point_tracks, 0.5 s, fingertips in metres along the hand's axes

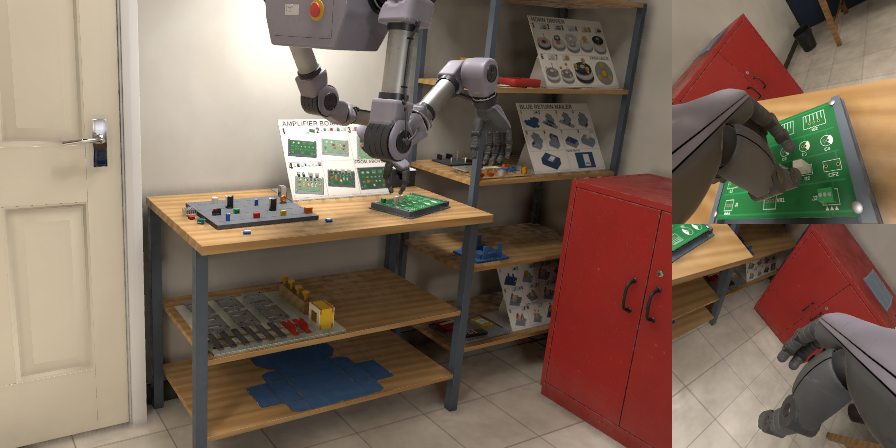R 386 -180 1749, -17 98 9, 68 5 73, 60, tips 15 9 125, 24 84 126, 5 84 125, -14 85 122, -36 84 110. L 207 -116 2270, -1 96 26, -94 -10 33, 8, tips 15 -30 124, 22 -63 126, 5 -44 74, -11 -40 66, -27 -37 59. Base. Camera 564, 6 -96 -27
0: (489.9, 109.3, 1.739)
1: (473.4, 152.8, 1.720)
2: (489.2, 156.7, 1.778)
3 thumb: (0.015, 0.009, 0.125)
4 index: (0.024, 0.084, 0.126)
5 middle: (0.005, 0.084, 0.125)
6 ring: (-0.014, 0.085, 0.122)
7 little: (-0.036, 0.084, 0.110)
10: (396.7, 154.2, 2.238)
11: (391.5, 188.7, 2.274)
12: (399.6, 189.3, 2.265)
13 thumb: (0.015, -0.030, 0.124)
14 index: (0.022, -0.063, 0.126)
15 middle: (0.005, -0.044, 0.074)
16 ring: (-0.011, -0.040, 0.066)
17 little: (-0.027, -0.037, 0.059)
base: (0.000, 0.000, 0.000)

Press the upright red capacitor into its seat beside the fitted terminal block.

0: (489.7, 109.3, 1.740)
1: (473.2, 152.8, 1.721)
2: (489.1, 156.6, 1.779)
6 ring: (-0.015, 0.086, 0.122)
10: (385.5, 144.9, 2.233)
11: (380.3, 179.5, 2.271)
12: (388.3, 180.2, 2.262)
14 index: (0.021, -0.062, 0.126)
17 little: (-0.027, -0.038, 0.059)
